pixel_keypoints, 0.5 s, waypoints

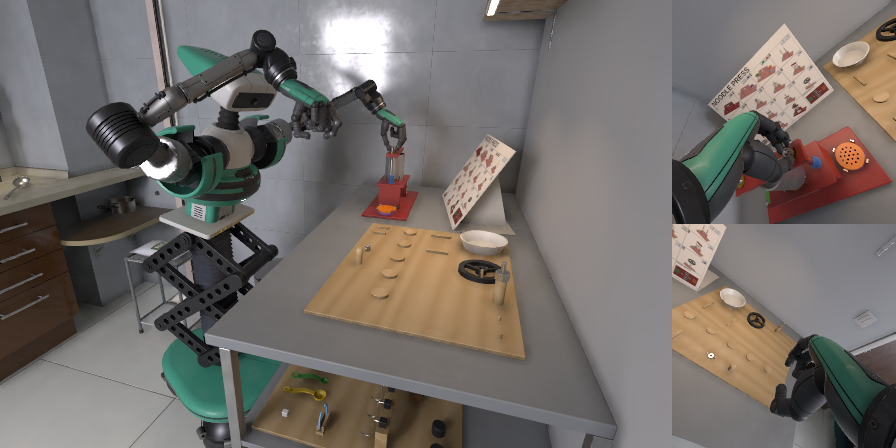R -43 -186 846, 5 94 33, 95 5 -30, 17, tips 17 24 106, 17 70 108, 6 43 74, -10 40 66, -21 39 59. L 203 -275 1354, 0 93 36, -97 -9 24, 8, tips 15 -36 123, 23 -60 125, 6 -57 124, -10 -40 61, -21 -40 56. Base. Camera 447, 0 -94 -35

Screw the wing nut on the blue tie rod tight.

R476291499471375501490375498t500500500i500499500m500500500l500500500 L557333501554384504556385497t501487496i499507498m500505498r500500497l500499497
